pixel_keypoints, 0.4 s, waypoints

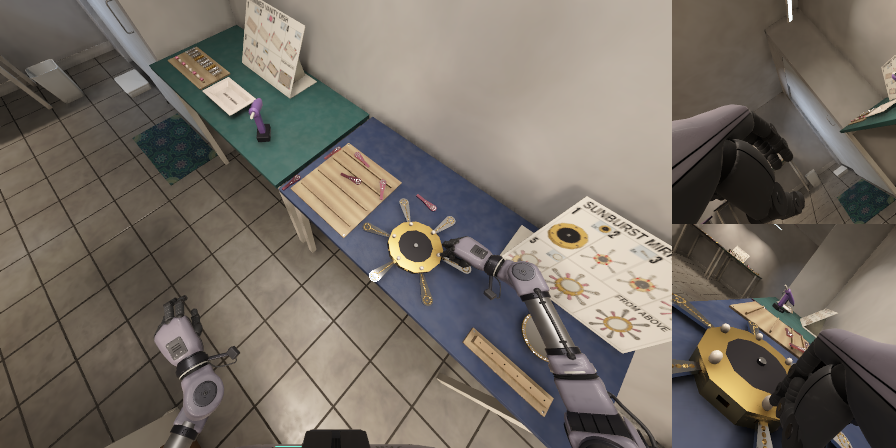R 371 101 773, -28 12 95, -65 -75 -10, 0, tips 21 44 80, 20 46 124, 5 44 74, -11 40 66, -27 37 59. L -400 225 604, -44 -31 84, 37 79 49, 34, tips 15 -22 125, 23 -72 125, 5 -72 125, -11 -40 66, -27 -38 59. Base. Head 0 66. Camera 787, 0 -41 -91

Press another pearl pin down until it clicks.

R634544509606548508603542508t500500500i500500500m500499500r500500500l500500501 L345673498359633501343612495t500501500i500500500r500500500l500500499 B500500500
